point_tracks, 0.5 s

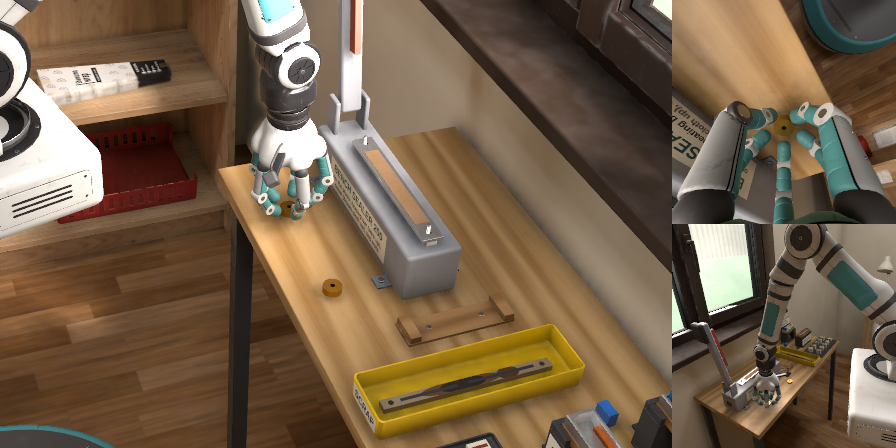R -69 -35 1654, -2 74 67, -41 -62 67, 35, tips 0 -26 147, 24 -8 147, 15 20 147, -15 21 147, -24 -8 147. Base. Camera 1051, 7 -77 -63
0: (287.5, 134.3, 1.574)
1: (295.2, 210.4, 1.635)
2: (281.1, 187.9, 1.672)
3: (0.000, -0.026, 0.147)
4: (0.024, -0.008, 0.147)
5: (0.015, 0.020, 0.147)
6: (-0.015, 0.021, 0.147)
7: (-0.024, -0.008, 0.147)
base: (0.000, 0.000, 0.000)

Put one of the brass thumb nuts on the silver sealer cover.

0: (287.4, 139.0, 1.578)
1: (291.7, 209.1, 1.649)
2: (284.5, 197.6, 1.668)
3: (0.000, -0.012, 0.142)
4: (0.006, -0.003, 0.140)
5: (0.003, 0.005, 0.140)
6: (-0.005, 0.006, 0.140)
7: (-0.007, -0.003, 0.140)
